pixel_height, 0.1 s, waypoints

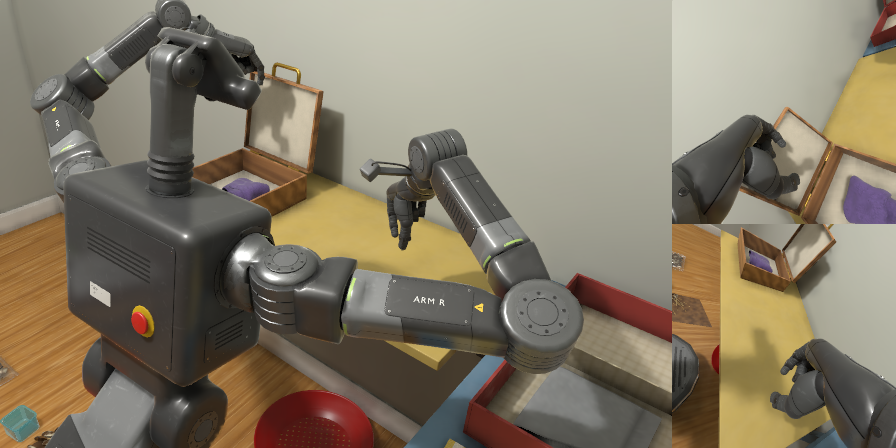R 134 570 899, 2 100 -8, -21 9 97, 17, tips 15 24 124, 15 70 125, 7 43 74, -10 40 66, -21 39 59. L -194 435 1335, 22 96 15, -93 25 -25, 29, tips 15 -16 124, 15 -77 125, 6 -43 74, -10 -40 66, -22 -39 59. Base. Camera 733, 2 52 85, 100 -3 0

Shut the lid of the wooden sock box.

R398236163500500500501t500500500i499499500m500500500r500500500l501500500 L252062340499470484501t500500500i500498500m500500500r500500500l500499500 B500500500
